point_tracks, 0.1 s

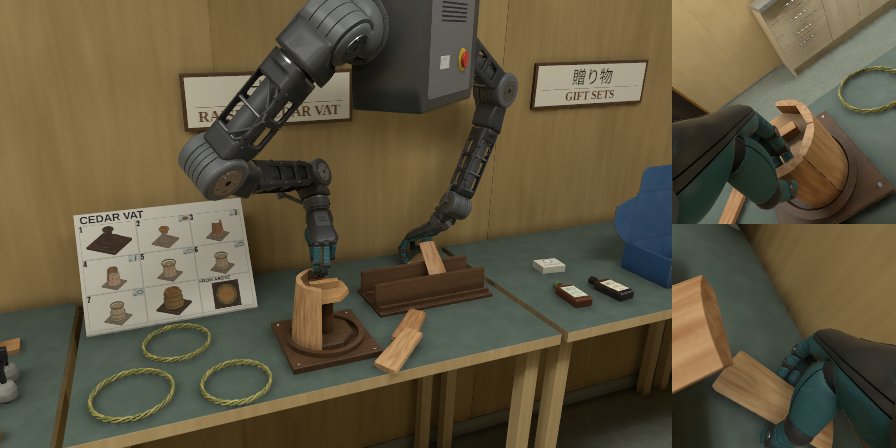R 252 117 1698, 0 94 34, -90 -15 41, 60, tips 15 5 124, 24 79 125, 7 81 125, -10 40 66. L -46 105 1286, -4 92 39, -32 -38 87, 18, tips 14 -30 123, 23 -63 125, 6 -63 125, -10 -43 56. Base. Camera 692, -1 -94 -33
0: (417.5, 224.4, 1.657)
1: (427.7, 262.7, 1.681)
2: (403.3, 258.1, 1.714)
3: (0.015, 0.005, 0.124)
4: (0.024, 0.079, 0.125)
5: (0.007, 0.081, 0.125)
6: (-0.010, 0.040, 0.066)
10: (317.0, 220.3, 1.240)
11: (313.3, 263.5, 1.302)
12: (318.0, 270.6, 1.270)
13: (0.014, -0.030, 0.123)
14: (0.023, -0.063, 0.125)
15: (0.006, -0.063, 0.125)
16: (-0.010, -0.043, 0.056)
base: (0.000, 0.000, 0.000)

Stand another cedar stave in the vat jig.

0: (417.7, 225.6, 1.657)
1: (424.7, 263.4, 1.686)
2: (405.8, 259.6, 1.711)
3: (0.015, 0.012, 0.124)
4: (0.024, 0.074, 0.125)
5: (0.007, 0.076, 0.125)
6: (-0.010, 0.041, 0.066)
10: (316.9, 220.3, 1.239)
11: (312.9, 263.0, 1.304)
12: (318.1, 271.0, 1.267)
13: (0.014, -0.028, 0.124)
14: (0.023, -0.065, 0.125)
15: (0.006, -0.066, 0.126)
16: (-0.010, -0.040, 0.063)
